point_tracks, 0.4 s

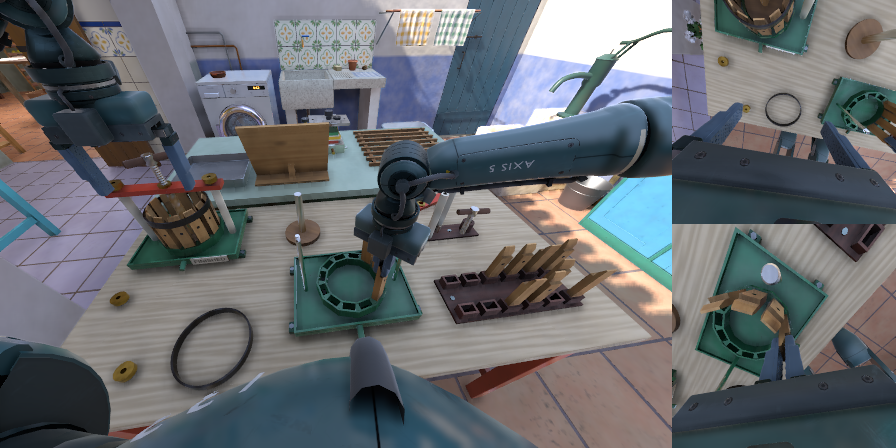R 89 84 432, 1 74 67, 80 40 -45, 6. L -293 -62 345, -1 74 67, 99 -9 11, 110. Base. Head 7 43. Camera 509, 0 -73 -68
0: (391.2, 220.2, 0.352)
1: (375.2, 263.4, 0.438)
2: (387.2, 270.0, 0.427)
10: (88.7, 95.0, 0.265)
11: (189.8, 179.8, 0.353)
12: (98.1, 185.4, 0.338)
base: (0.000, 0.000, 0.000)
head: (0.123, 0.749)

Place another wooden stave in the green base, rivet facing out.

0: (390.2, 225.1, 0.359)
1: (376.0, 267.4, 0.444)
2: (385.0, 272.5, 0.435)
10: (88.4, 95.1, 0.265)
11: (189.6, 179.9, 0.353)
12: (97.9, 185.5, 0.338)
